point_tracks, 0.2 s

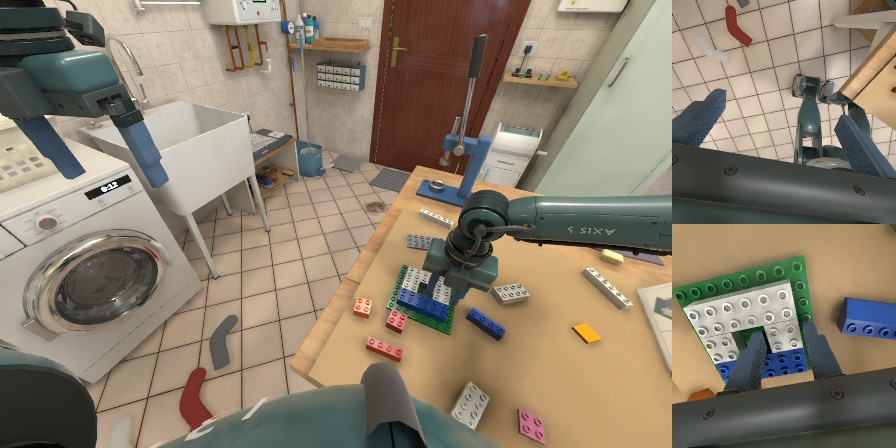R 219 143 506, -1 75 67, 89 30 -33, 38. L -274 -65 302, 0 75 66, 99 11 -12, 110. Base. Camera 488, 0 -75 -66
0: (462.4, 253.9, 0.426)
1: (427.3, 287.1, 0.516)
2: (456.9, 298.3, 0.496)
10: (31.2, 52.0, 0.223)
11: (158.9, 174.7, 0.295)
12: (65.8, 166.0, 0.310)
base: (0.000, 0.000, 0.000)

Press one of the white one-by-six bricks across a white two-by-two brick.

0: (469.8, 236.6, 0.422)
1: (435.4, 273.8, 0.511)
2: (462.0, 283.1, 0.494)
10: (30.9, 52.6, 0.223)
11: (158.7, 175.1, 0.295)
12: (65.6, 166.4, 0.310)
